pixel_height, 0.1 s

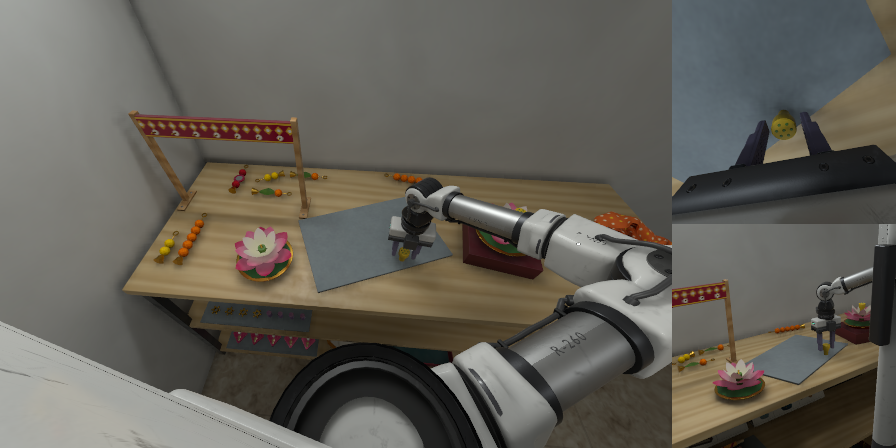R 195 618 413, 0 100 -1, 97 0 -23, 44. Base. Camera 661, 0 77 64, 100 0 0

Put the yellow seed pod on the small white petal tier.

R403252043500500500460
